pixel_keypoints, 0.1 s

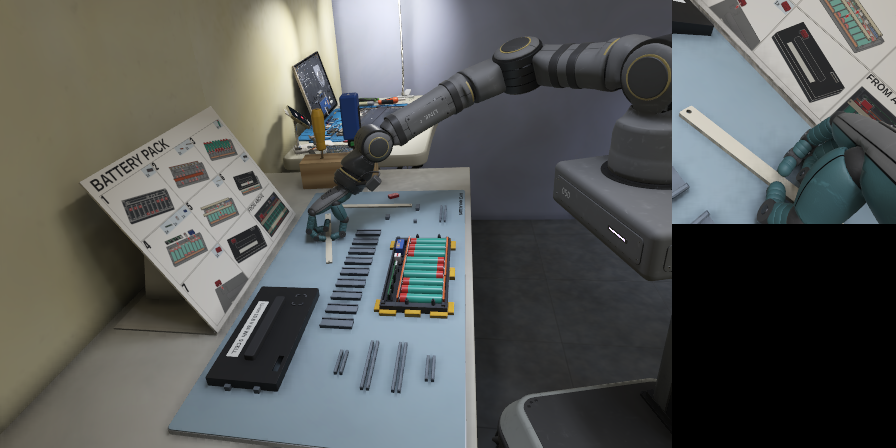R -17 36 997, 9 96 26, -100 9 1, 3, tips 15 27 90, 16 47 92, 5 37 58. Base. Camera 481, -12 -89 -45

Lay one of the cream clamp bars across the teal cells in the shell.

R485437500495524500486525500t500507498i501493497m500500497 B500500500
